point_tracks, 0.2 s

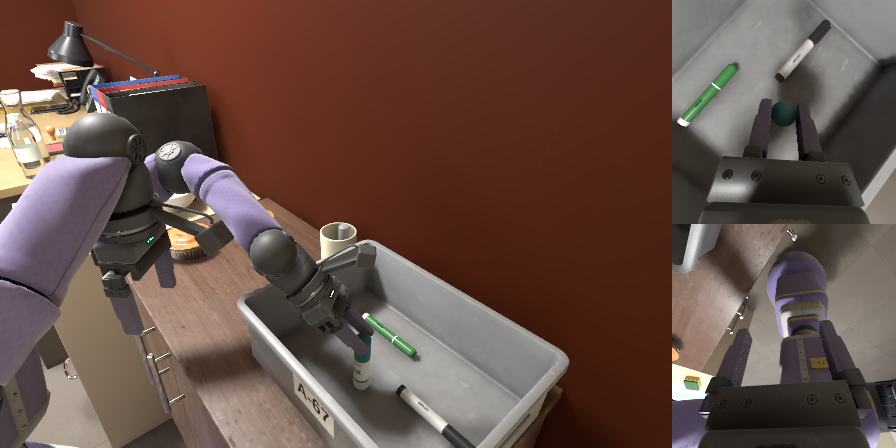R -210 85 457, 0 87 49, -10 49 -87, 68. L 38 164 580, 69 70 18, -27 48 -83, 24. Camera 542, -1 -87 -50
0: (121.9, 203.8, 0.398)
1: (167.6, 274.8, 0.495)
2: (128.7, 325.7, 0.419)
10: (302.7, 280.6, 0.559)
11: (357.6, 348.2, 0.562)
12: (364.3, 326.4, 0.599)

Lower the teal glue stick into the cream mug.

0: (121.7, 203.7, 0.398)
1: (167.4, 274.7, 0.495)
2: (128.5, 325.6, 0.419)
10: (300.1, 255.9, 0.555)
11: (356.5, 321.8, 0.563)
12: (361.9, 304.2, 0.594)
